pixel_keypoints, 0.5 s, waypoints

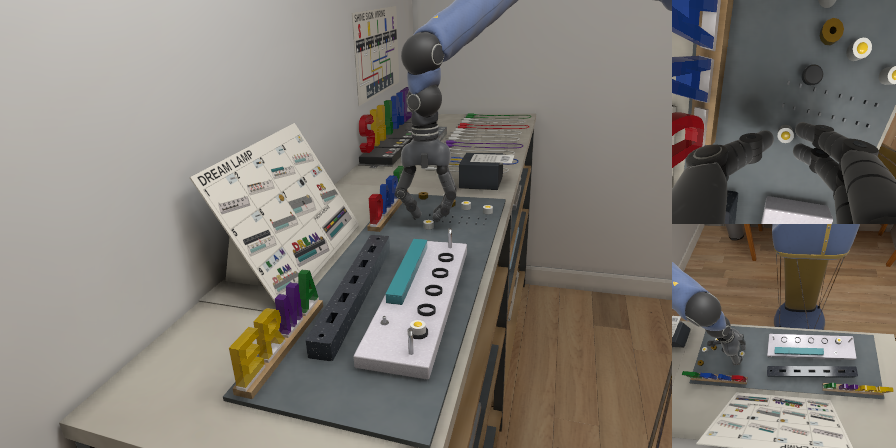R 217 -31 1258, 9 92 39, 97 0 -23, 26, tips 0 -25 176, 15 24 178, -15 23 178. Base. Camera 1392, -9 -92 -39

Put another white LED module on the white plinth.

R588419506579490506601490505t500500500i500500500m500500500 B500500500
